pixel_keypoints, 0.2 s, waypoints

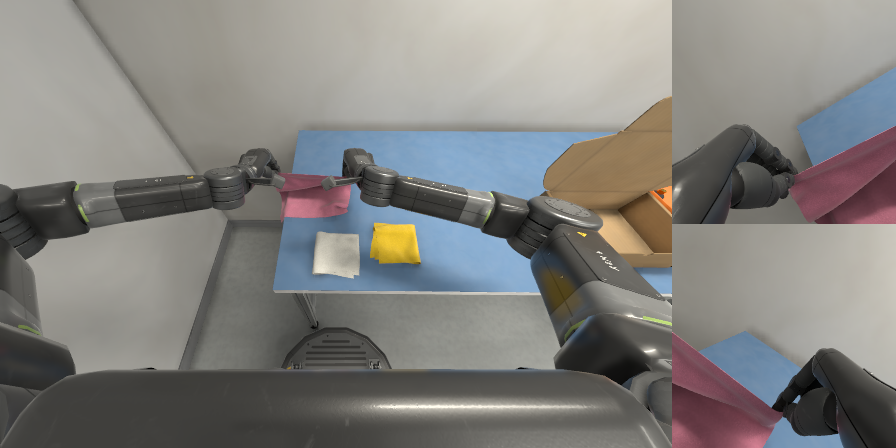R 28 -150 666, -19 16 97, -10 -99 14, 0, tips 7 51 120, 19 40 121, 6 45 62, -10 43 56, -22 42 51. L -181 -149 659, 15 14 98, 0 99 -14, 0, tips 17 -51 122, 23 -57 127, 5 -41 122, -13 -47 122, -28 -49 110. Base. Head 0 54. Camera 1375, 0 -55 -83

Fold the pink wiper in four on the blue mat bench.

R520415497509440501508430498t514531481i506473481m500499501r500500500l501499500 L417419498438441501438431499t504465477i495531485m501505497l500500500 B500500500 E500499
